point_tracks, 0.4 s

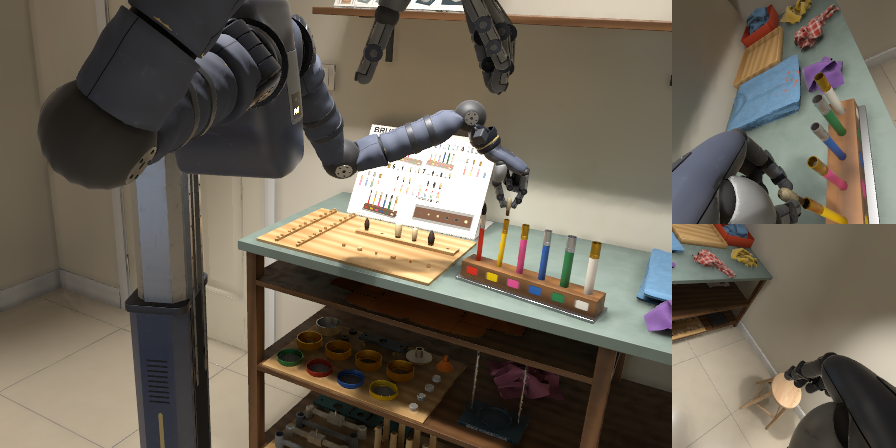R 85 -137 586, -3 94 33, 100 6 -7, 96, tips 15 -12 123, 21 106 124, 4 106 125, -13 107 122, -28 104 102. L 403 -50 1498, -2 95 32, -99 -6 12, 1, tips 15 -36 124, 16 -59 125, 6 -45 67, -10 -41 59, -22 -41 53. Base. Camera 643, 3 -94 -33
0: (439.9, -70.7, 0.546)
1: (364.8, 70.2, 0.590)
2: (492.5, 75.9, 0.582)
3: (0.015, -0.012, 0.123)
4: (0.021, 0.106, 0.124)
5: (0.004, 0.106, 0.125)
6: (-0.013, 0.107, 0.122)
7: (-0.028, 0.104, 0.102)
10: (513.2, 151.2, 1.459)
11: (503.0, 201.3, 1.499)
12: (512.1, 201.9, 1.497)
13: (0.015, -0.036, 0.124)
14: (0.016, -0.059, 0.125)
15: (0.006, -0.045, 0.067)
16: (-0.010, -0.041, 0.059)
17: (-0.022, -0.041, 0.053)
base: (0.000, 0.000, 0.000)

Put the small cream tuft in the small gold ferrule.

0: (440.1, -70.7, 0.546)
1: (365.0, 70.1, 0.590)
2: (492.7, 75.9, 0.582)
10: (512.9, 156.2, 1.463)
11: (502.9, 206.1, 1.503)
12: (511.6, 206.7, 1.501)
13: (0.016, -0.041, 0.123)
14: (0.017, -0.056, 0.124)
16: (-0.010, -0.040, 0.060)
17: (-0.021, -0.040, 0.054)
